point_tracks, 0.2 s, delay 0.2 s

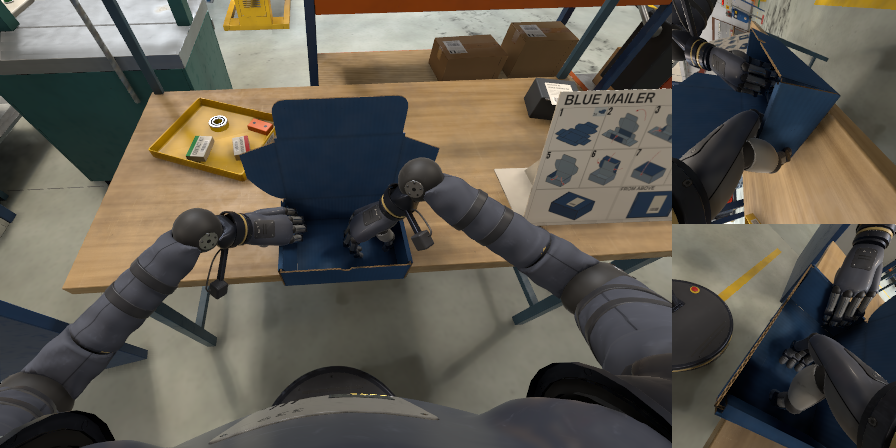R 81 58 660, 21 52 83, -98 18 13, 44, tips 15 17 124, 21 75 126, 4 76 126, -12 77 121, -27 80 109. L -124 24 672, -3 2 100, -100 5 -3, 18, tips 15 -47 122, 21 -81 125, 4 -79 126, -12 -77 122, -27 -79 109. Base. Head -5 57. Camera 1429, 0 -54 -84
0: (364.5, 220.7, 0.560)
1: (385.2, 246.4, 0.656)
2: (357.0, 251.1, 0.664)
3: (0.015, 0.017, 0.124)
4: (0.021, 0.075, 0.126)
5: (0.004, 0.076, 0.126)
6: (-0.012, 0.077, 0.121)
7: (-0.027, 0.080, 0.109)
10: (271.1, 234.7, 0.552)
11: (272.5, 234.0, 0.671)
12: (289.1, 233.2, 0.672)
13: (0.015, -0.047, 0.122)
14: (0.021, -0.081, 0.125)
15: (0.004, -0.079, 0.126)
16: (-0.012, -0.077, 0.122)
17: (-0.027, -0.079, 0.109)
base: (0.000, 0.000, 0.000)
head: (-0.087, 0.997)

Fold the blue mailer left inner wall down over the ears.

0: (364.6, 223.3, 0.568)
1: (387.4, 247.7, 0.663)
2: (356.9, 253.1, 0.673)
4: (0.021, 0.089, 0.126)
5: (0.004, 0.077, 0.125)
10: (272.3, 234.2, 0.552)
11: (276.9, 233.5, 0.671)
12: (286.7, 233.0, 0.672)
13: (0.020, -0.075, 0.104)
14: (0.022, -0.071, 0.126)
15: (0.004, -0.069, 0.127)
16: (-0.012, -0.081, 0.122)
